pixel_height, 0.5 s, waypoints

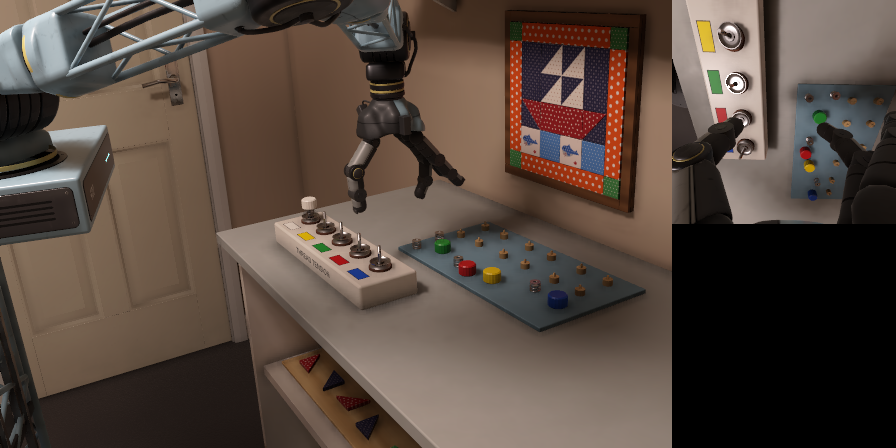R 70 405 1235, 0 100 0, 91 0 42, 101, tips 0 -68 177, 30 125 156, 0 57 178, -30 121 160. Base. Camera 541, -3 35 94, 100 8 0

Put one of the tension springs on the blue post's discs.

R419196133500509499465t500516500i500500500m500478500r500503497 B500500500
